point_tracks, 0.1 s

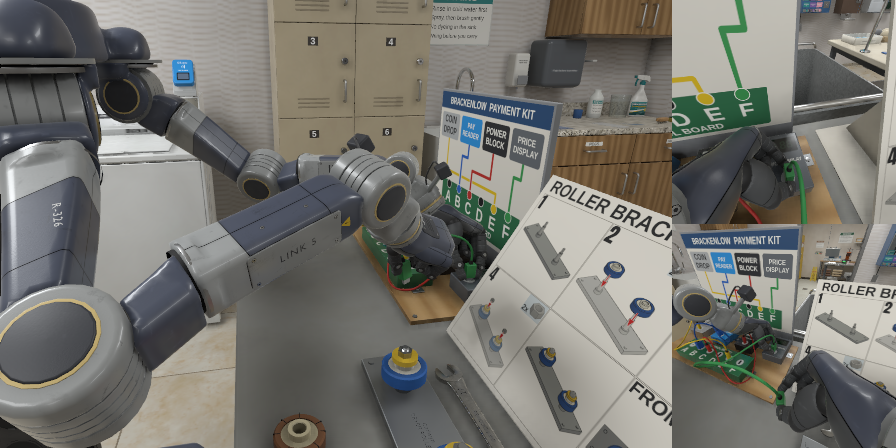R 106 59 661, -16 58 80, 96 -10 27, 5, tips 7 32 124, 16 59 125, 6 45 63, -10 43 56, -22 42 51. L 254 91 820, 8 97 -22, -95 1 -31, 6, tips 13 -29 125, 17 -56 125, 7 -45 63, -10 -43 56, -22 -42 50. Base. Camera 426, 0 -94 -35
0: (431.5, 214.6, 0.565)
1: (397.1, 262.7, 0.657)
2: (412.2, 260.6, 0.664)
3: (0.007, 0.032, 0.124)
4: (0.016, 0.059, 0.125)
5: (0.006, 0.045, 0.063)
6: (-0.010, 0.043, 0.056)
7: (-0.022, 0.042, 0.051)
10: (460.8, 209.8, 0.846)
11: (463.8, 271.6, 0.816)
12: (475.8, 271.0, 0.824)
13: (0.013, -0.029, 0.125)
14: (0.017, -0.056, 0.125)
15: (0.007, -0.045, 0.063)
16: (-0.010, -0.043, 0.056)
17: (-0.022, -0.042, 0.050)
base: (0.000, 0.000, 0.000)

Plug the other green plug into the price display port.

0: (432.1, 214.8, 0.565)
1: (399.0, 262.6, 0.658)
2: (411.1, 261.0, 0.664)
3: (0.011, 0.044, 0.121)
4: (0.018, 0.048, 0.122)
10: (460.4, 214.9, 0.850)
11: (464.1, 276.5, 0.821)
12: (473.1, 276.2, 0.827)
13: (0.017, -0.062, 0.112)
14: (0.022, -0.027, 0.109)
16: (-0.010, -0.043, 0.055)
17: (-0.021, -0.041, 0.050)
